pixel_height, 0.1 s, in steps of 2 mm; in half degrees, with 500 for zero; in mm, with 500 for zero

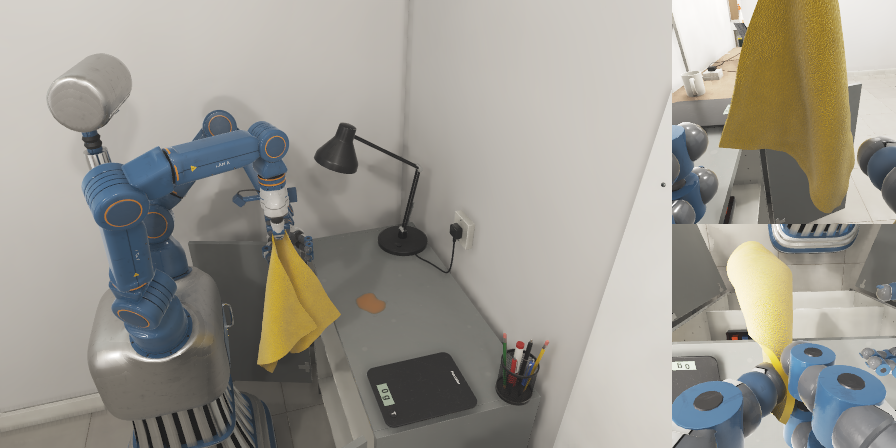R -155 607 948, 0 100 2, -17 -2 99, 0, tips 0 -9 117, 15 8 119, -17 7 119. L -158 792 1105, 21 8 -97, -98 0 -21, 82, tips 0 53 116, 15 -51 117, -15 -51 117. Camera 1760, -2 53 85, 100 4 0

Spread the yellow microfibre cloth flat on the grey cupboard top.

R277225580498496500500t500511492i499493496m502493497 L289254484500500500501t500500500
